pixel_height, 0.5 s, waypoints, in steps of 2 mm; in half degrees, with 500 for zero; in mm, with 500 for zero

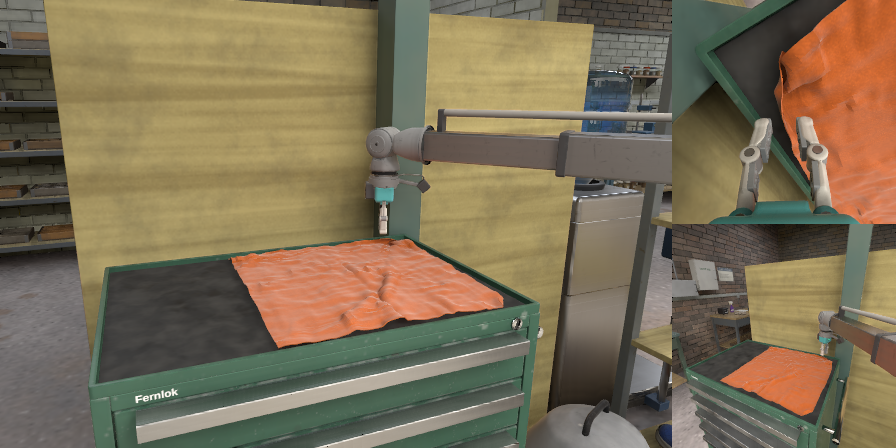R 109 301 1134, 0 100 0, -3 0 -100, 21. Camera 1306, 0 25 97, 100 0 0

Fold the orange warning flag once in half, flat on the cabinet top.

R381233494
